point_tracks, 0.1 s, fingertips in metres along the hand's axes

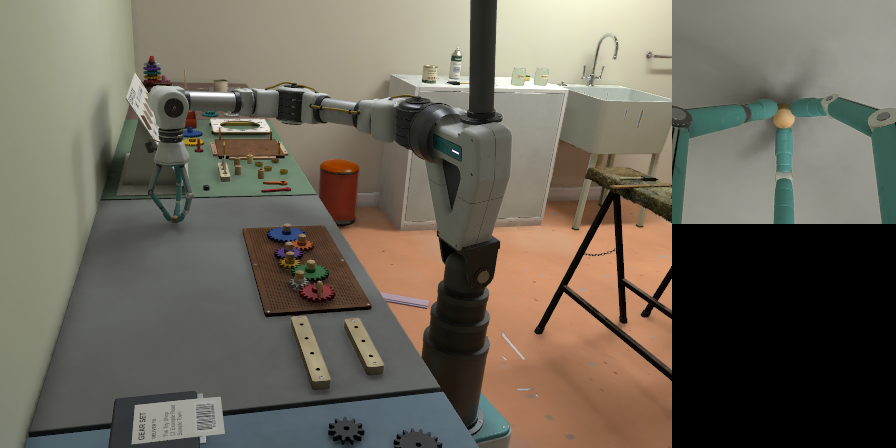R -421 -20 1596, -6 93 37, 88 -13 45, 14, tips 0 -13 199, 11 6 199, -13 8 199. Base. Camera 625, 6 -93 -37
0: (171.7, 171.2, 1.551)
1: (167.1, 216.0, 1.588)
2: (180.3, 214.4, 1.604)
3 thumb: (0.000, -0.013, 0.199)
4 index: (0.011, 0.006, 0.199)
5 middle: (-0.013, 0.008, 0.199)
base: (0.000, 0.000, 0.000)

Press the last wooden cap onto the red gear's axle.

0: (171.7, 159.8, 1.539)
1: (169.7, 205.0, 1.579)
2: (177.7, 204.1, 1.588)
3 thumb: (0.000, -0.008, 0.198)
4 index: (0.004, 0.002, 0.197)
5 middle: (-0.007, 0.004, 0.197)
